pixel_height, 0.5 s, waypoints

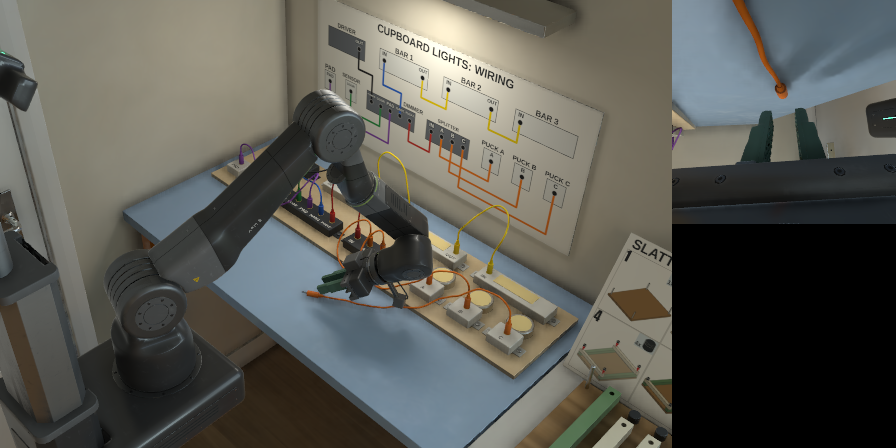R -5 1186 1310, -79 56 26, -32 0 -95, 21. Camera 1233, 1 61 79, 100 -1 0

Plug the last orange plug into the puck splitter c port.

R315291015500496499500
